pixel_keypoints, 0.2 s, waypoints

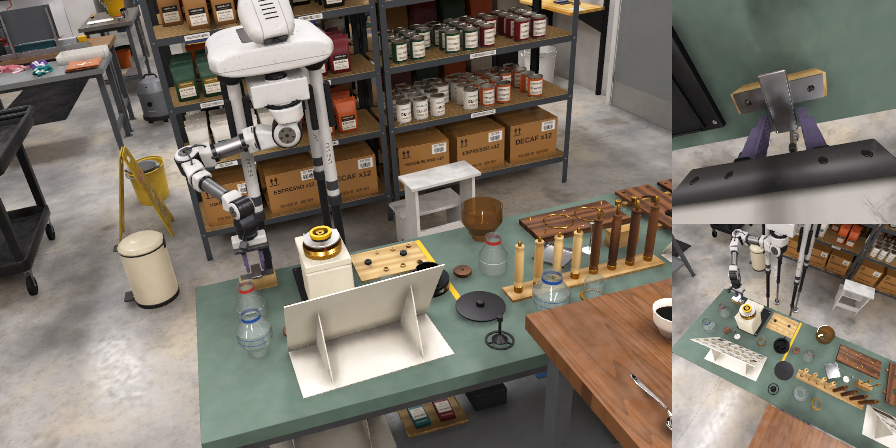R -269 142 2000, 13 86 49, -97 22 -14, 39. Base. Camera 1117, -12 -87 -48

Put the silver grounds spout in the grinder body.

R412516500422561499416563501 B500500500
